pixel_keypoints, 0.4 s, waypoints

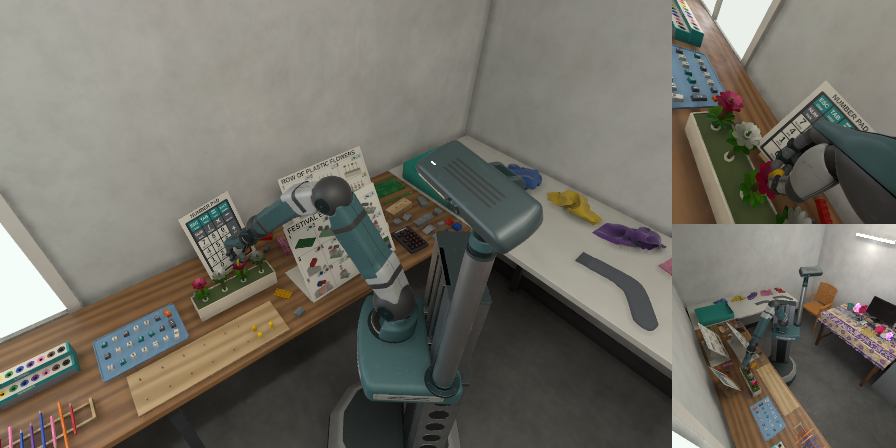R -345 129 1416, 0 74 68, -85 -36 38, 6, tips 16 35 124, 24 56 125, 6 57 125. Base. Camera 1192, -3 -75 -66

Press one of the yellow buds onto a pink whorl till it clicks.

R397523510405560510402558507t501515495i498493498m500492498 B500500500
